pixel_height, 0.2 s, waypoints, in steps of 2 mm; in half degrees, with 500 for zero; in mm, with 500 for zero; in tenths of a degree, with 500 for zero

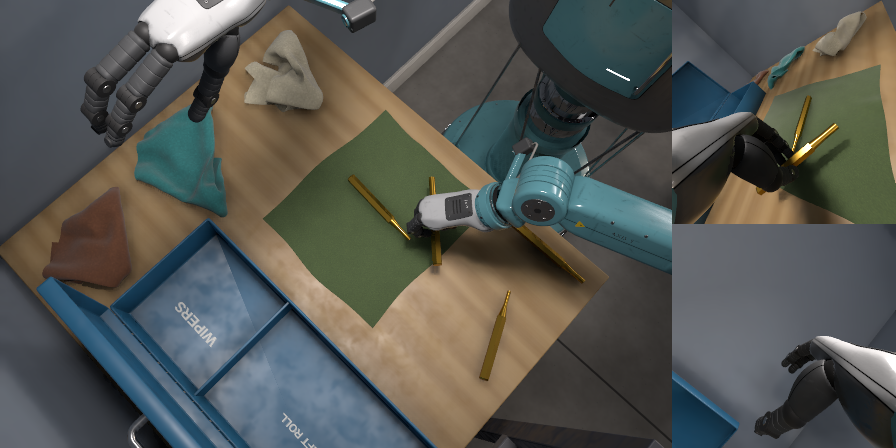R -148 435 228, -47 74 -48, -52 -67 -53, 80, tips 15 -1 124, 21 94 125, 4 95 125. L 167 867 264, 2 100 0, 100 -2 2, 11, tips 15 -34 123, 21 -60 125, 4 -61 125. Base. Camera 1773, 1 96 29, 100 -1 0

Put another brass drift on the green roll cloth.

R158117669500500500501t500500500i500499500m500500500 L430218453500484500489t501486495i499510496m500504498 B500500500
